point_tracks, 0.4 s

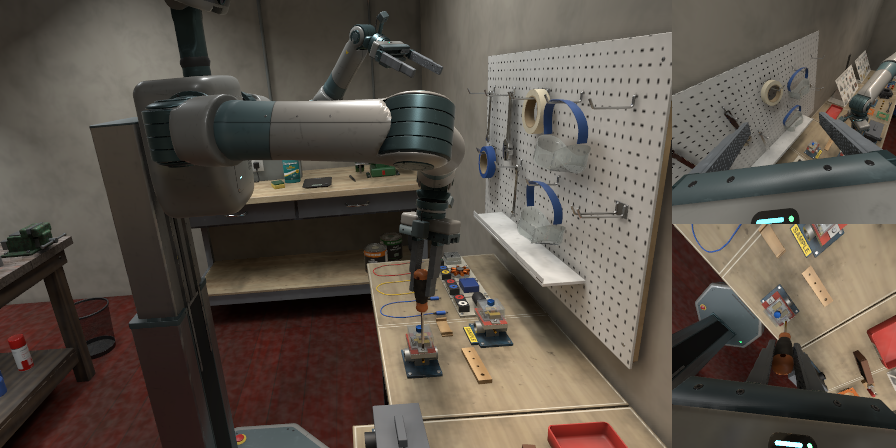R 196 146 1003, -8 98 18, 69 18 -70, 32. L 259 -445 1280, 67 58 -47, -70 28 -65, 128. Base. Camera 700, -9 -94 -32
0: (427.3, 235.8, 0.981)
1: (411.9, 284.0, 1.022)
2: (431.0, 290.6, 0.985)
10: (393.8, 53.3, 1.336)
11: (408.9, 71.2, 1.232)
12: (438.0, 68.4, 1.328)
base: (0.000, 0.000, 0.000)

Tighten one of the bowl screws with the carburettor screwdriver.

0: (432.5, 239.8, 0.961)
1: (420.4, 284.2, 1.021)
2: (423.9, 293.2, 0.980)
10: (394.0, 53.3, 1.336)
11: (409.0, 71.3, 1.232)
12: (438.1, 68.4, 1.329)
